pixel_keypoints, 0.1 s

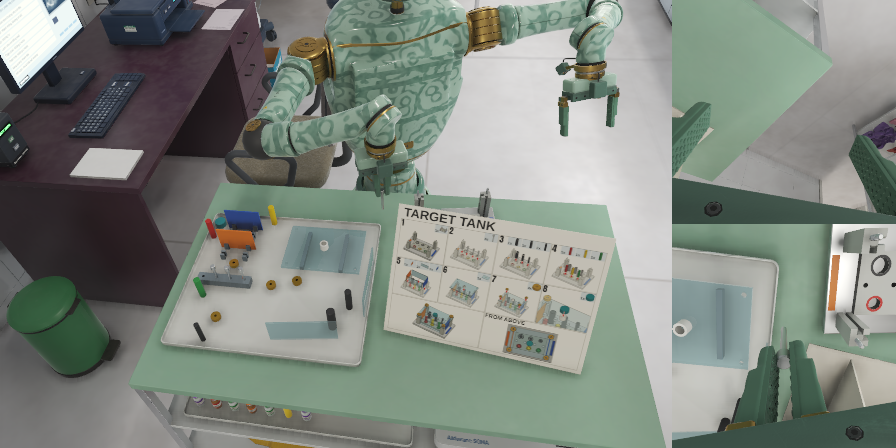R 109 -81 1246, 9 68 73, 98 -19 6, 11. L 614 -238 1287, 15 90 41, 97 -21 9, 110. Base. Camera 1056, -8 -68 -73

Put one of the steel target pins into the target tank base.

R567382503563443502571439503 L751279500773346500724361500
